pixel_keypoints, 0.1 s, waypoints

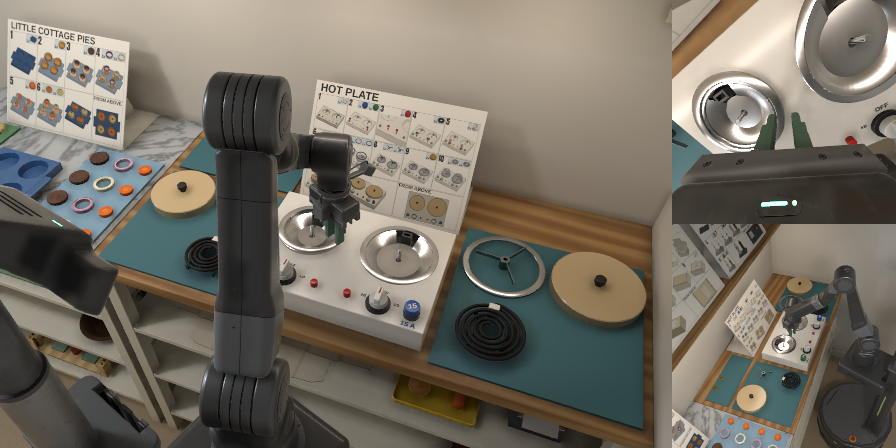R -3 23 1262, 1 71 71, 65 53 -54, 21. Base. Camera 1019, -1 -71 -71

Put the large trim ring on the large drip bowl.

R537450488526505488544518490 B501499500
